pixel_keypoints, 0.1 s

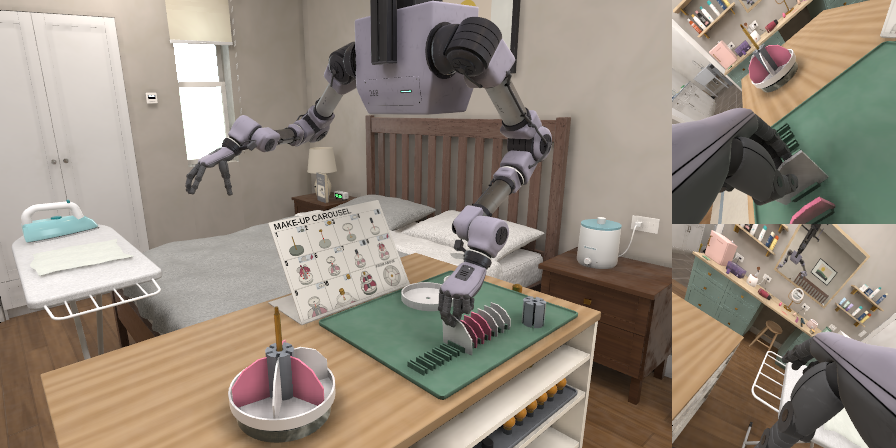R -378 -100 1394, -11 98 14, -83 -1 -55, 96, tips 15 -12 123, 26 105 124, 5 106 125, -16 106 122, -40 102 103. L 282 226 1103, 4 96 27, 79 -19 58, 12, tips 15 -33 124, 22 -61 126, 5 -60 125, -11 -40 66, -27 -37 60. Base. Camera 603, -4 -96 -26

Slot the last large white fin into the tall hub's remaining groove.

R378390500393451500356448500t500500500 L617569500619637498612641502t500496500i499505500m500503500r500499499l500500499 B500500500
